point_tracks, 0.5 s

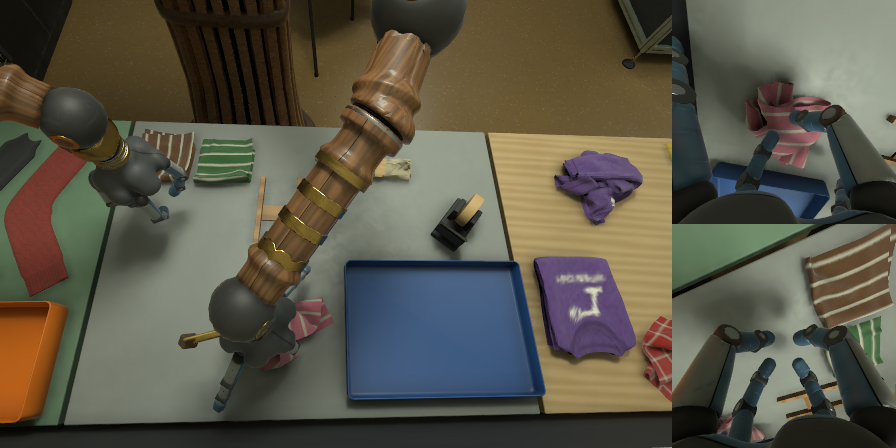R -382 -59 766, -6 31 95, 91 -38 18, 44, tips 0 -32 179, 32 0 179, 0 32 179, -32 0 179. L -137 216 710, -7 39 92, -87 -48 14, 28, tips 0 24 179, 146 0 157, 0 -24 179, -145 0 158. Base. Camera 800, 7 -37 -93
0: (129.2, 170.1, 0.652)
1: (141.3, 200.9, 0.760)
2: (171.2, 189.9, 0.772)
3: (0.000, -0.032, 0.179)
4: (0.032, 0.000, 0.179)
5: (0.000, 0.032, 0.179)
6: (-0.032, 0.000, 0.179)
10: (258.2, 324.0, 0.599)
11: (255.7, 325.5, 0.713)
12: (276.1, 338.2, 0.706)
13: (0.000, 0.024, 0.179)
14: (0.146, 0.000, 0.157)
15: (0.000, -0.024, 0.179)
16: (-0.145, 0.000, 0.158)
base: (0.000, 0.000, 0.000)

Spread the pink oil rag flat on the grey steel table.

0: (129.2, 170.1, 0.652)
1: (141.2, 200.9, 0.760)
2: (171.3, 189.8, 0.772)
6: (-0.033, 0.000, 0.178)
10: (259.7, 324.9, 0.618)
11: (257.1, 326.2, 0.732)
12: (276.9, 338.6, 0.725)
16: (-0.146, 0.000, 0.157)
